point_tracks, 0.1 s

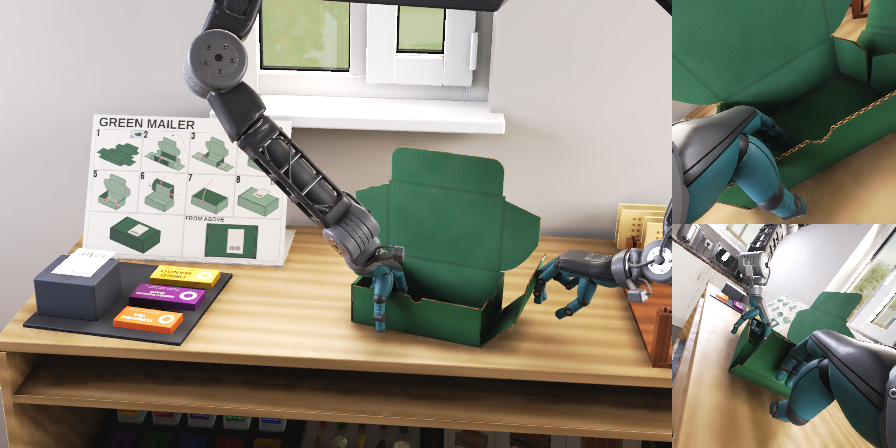R 370 136 1725, -39 70 60, -71 -64 30, 26, tips 15 26 124, 24 67 126, 6 67 125, -10 40 66. L 97 164 1819, 9 95 31, -39 32 -86, 73, tips 14 -2 124, 24 -91 126, 6 -90 125, -10 -40 66. Base. Camera 867, 1 -92 -38
0: (588.5, 254.6, 1.653)
1: (561.4, 311.6, 1.718)
2: (540.5, 293.7, 1.732)
3: (0.015, 0.026, 0.124)
4: (0.024, 0.067, 0.126)
5: (0.006, 0.067, 0.125)
6: (-0.010, 0.040, 0.066)
10: (383.9, 251.6, 1.782)
11: (379.6, 324.4, 1.779)
12: (397.4, 304.1, 1.859)
13: (0.014, -0.002, 0.124)
14: (0.024, -0.091, 0.126)
15: (0.006, -0.090, 0.125)
16: (-0.010, -0.040, 0.066)
base: (0.000, 0.000, 0.000)

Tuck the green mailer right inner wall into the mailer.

0: (574.0, 250.6, 1.660)
1: (545.2, 306.1, 1.727)
2: (525.1, 287.7, 1.739)
3: (0.015, 0.026, 0.125)
10: (383.9, 256.8, 1.792)
11: (378.3, 330.0, 1.781)
12: (397.6, 310.3, 1.867)
15: (0.007, -0.101, 0.128)
